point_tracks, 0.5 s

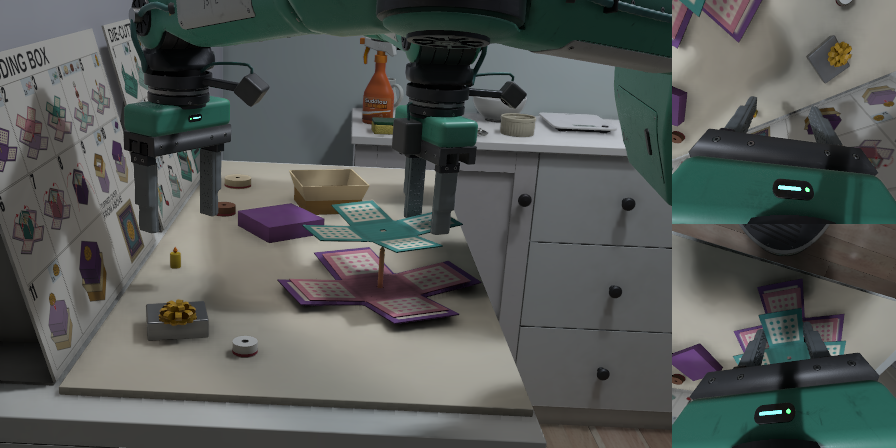R 105 -10 993, -5 95 30, 40 29 -87, 54. L -169 -13 925, -4 95 30, -60 21 -77, 77. Camera 1213, 4 -95 -30
0: (434.6, 112.4, 0.957)
1: (410.4, 205.8, 1.025)
2: (441.7, 224.0, 0.960)
10: (177.7, 100.9, 0.890)
11: (144.4, 220.4, 0.888)
12: (210.9, 202.3, 0.963)

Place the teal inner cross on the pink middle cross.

0: (434.3, 124.4, 0.959)
1: (410.5, 217.0, 1.027)
2: (441.1, 235.5, 0.963)
10: (177.8, 100.9, 0.890)
11: (144.4, 220.4, 0.888)
12: (210.9, 202.3, 0.963)
